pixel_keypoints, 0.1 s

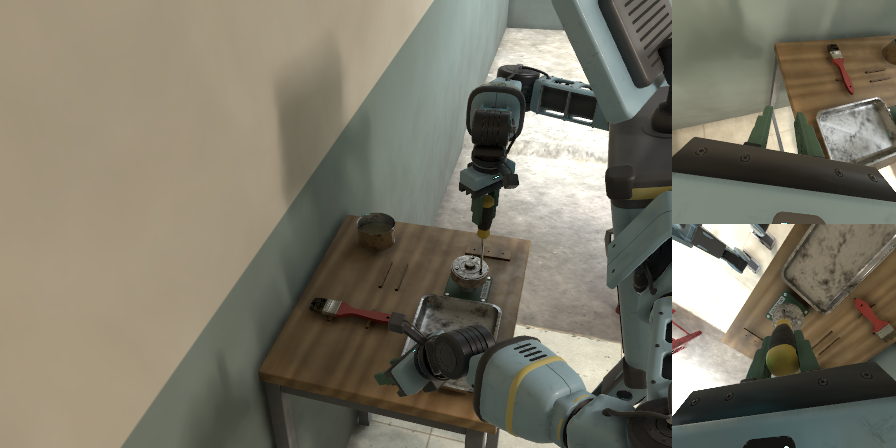R 315 -19 1433, 6 81 58, -84 36 -42, 29. L 92 252 1154, -46 32 83, 69 -46 56, 31. Base. Camera 1053, -7 -82 -57

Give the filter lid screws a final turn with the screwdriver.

R650414500650484494641488505 L592702500 B500500500
